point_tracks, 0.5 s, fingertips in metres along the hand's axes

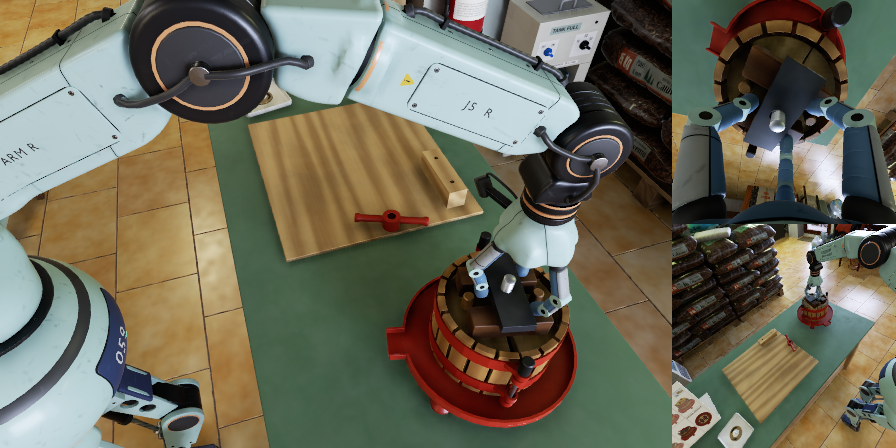R 238 84 653, 2 68 73, 100 -4 1, 60, tips 0 -41 148, 30 20 147, -30 21 147. Base. Camera 1491, -3 -67 -74
0: (538.4, 224.6, 0.565)
1: (483.2, 287.1, 0.653)
2: (542.6, 284.4, 0.653)
3 thumb: (0.000, -0.041, 0.148)
4 index: (0.030, 0.020, 0.147)
5 middle: (-0.030, 0.021, 0.147)
base: (0.000, 0.000, 0.000)

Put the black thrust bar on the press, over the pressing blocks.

0: (541.7, 213.7, 0.553)
1: (482.3, 279.1, 0.640)
2: (548.2, 276.1, 0.641)
3 thumb: (0.000, -0.041, 0.147)
4 index: (0.036, 0.021, 0.147)
5 middle: (-0.036, 0.020, 0.147)
